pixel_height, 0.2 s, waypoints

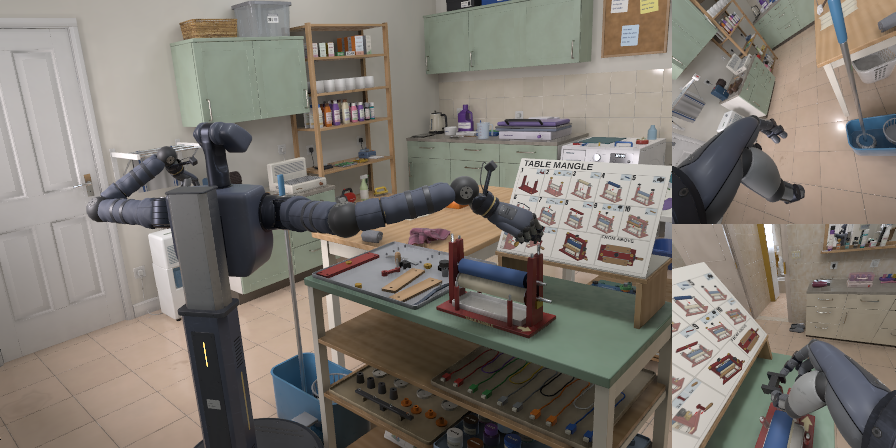R 470 440 1358, 48 75 45, 68 0 -74, 14, tips 15 27 124, 15 67 125, 7 45 63, -10 43 56, -22 41 51. L -618 431 2154, -1 100 0, -30 0 -95, 75, tips 15 -2 125, 24 -92 125, 6 -92 126, -10 -40 66, -21 -40 59. Base. Camera 701, -2 26 97, 100 8 0

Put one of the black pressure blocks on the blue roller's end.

R532244238500500500486t501517495i502485495m500500500r500500500l501499500 L192198271500500499499t500500500i500500500m500500500r500501501l500500499
